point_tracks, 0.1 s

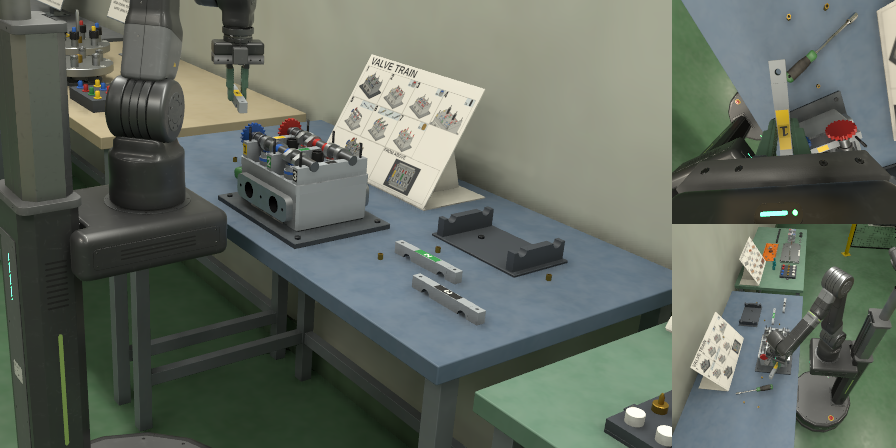R -222 -290 2030, -6 93 37, 97 -4 26, 18. Base. Camera 695, 5 -93 -36
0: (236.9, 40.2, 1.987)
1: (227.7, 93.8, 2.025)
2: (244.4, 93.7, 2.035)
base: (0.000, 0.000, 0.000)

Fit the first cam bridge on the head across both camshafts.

0: (246.2, 36.7, 1.969)
1: (241.3, 91.3, 2.006)
2: (248.9, 90.5, 2.018)
